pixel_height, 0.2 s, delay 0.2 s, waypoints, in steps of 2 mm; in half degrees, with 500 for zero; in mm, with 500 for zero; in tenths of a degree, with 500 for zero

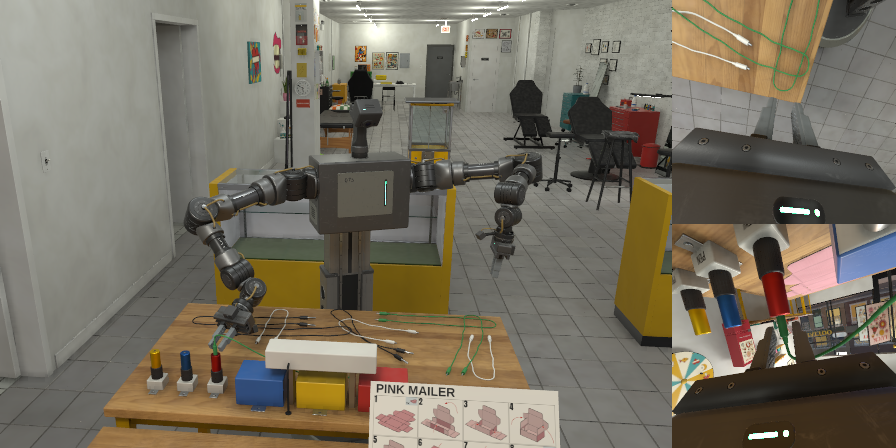R -338 803 1421, -39 41 -82, 90 1 -43, 23. L 557 740 1817, -14 99 1, 9 0 100, 23. Base. Camera 943, 0 30 96, 100 0 0

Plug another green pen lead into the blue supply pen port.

R220336080500500499500 L492276097500491501500 B500500500
